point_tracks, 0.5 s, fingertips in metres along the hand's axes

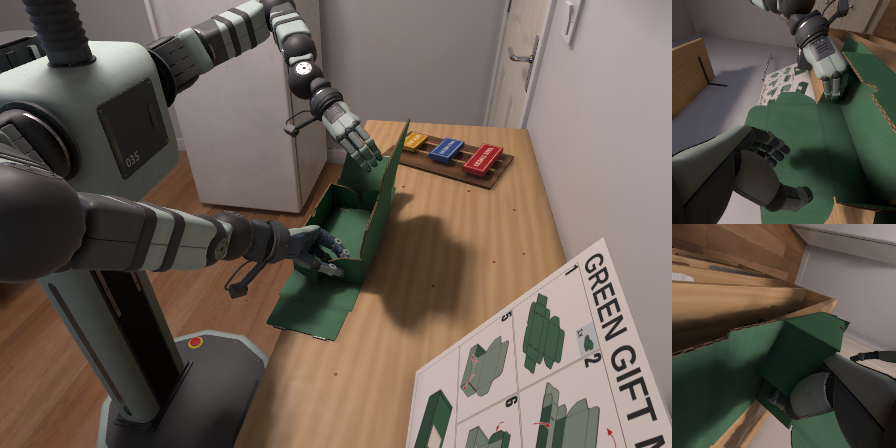R 6 75 718, 84 54 10, 20 -47 86, 0, tips 13 33 104, 17 43 106, 2 41 104, -10 39 102. L 53 -112 781, 62 73 28, -11 -27 96, 47, tips 13 -9 104, 17 -69 105, 4 -69 105, -10 -69 102. Base. Camera 1399, -4 -80 -60
0: (277.8, 229.1, 0.706)
1: (337.5, 271.1, 0.710)
2: (339.8, 264.4, 0.727)
3 thumb: (0.013, 0.033, 0.104)
4 index: (0.017, 0.043, 0.106)
5 middle: (0.002, 0.041, 0.104)
6 ring: (-0.010, 0.039, 0.102)
10: (322.6, 108.2, 0.747)
11: (361.2, 159.0, 0.813)
12: (367.6, 164.0, 0.749)
13 thumb: (0.013, -0.009, 0.104)
14 index: (0.017, -0.069, 0.105)
15 middle: (0.004, -0.069, 0.105)
16 ring: (-0.010, -0.069, 0.102)
base: (0.000, 0.000, 0.000)

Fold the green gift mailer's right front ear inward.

0: (277.4, 233.5, 0.711)
1: (337.6, 274.2, 0.714)
2: (339.8, 267.6, 0.731)
3 thumb: (0.019, 0.069, 0.081)
4 index: (0.015, 0.018, 0.091)
5 middle: (0.005, 0.033, 0.099)
6 ring: (-0.009, 0.034, 0.099)
10: (339.1, 83.2, 0.822)
11: (371.0, 134.4, 0.879)
12: (368.4, 140.7, 0.835)
13 thumb: (0.013, -0.026, 0.102)
14 index: (0.017, -0.059, 0.104)
15 middle: (0.004, -0.062, 0.104)
16 ring: (-0.010, -0.066, 0.102)
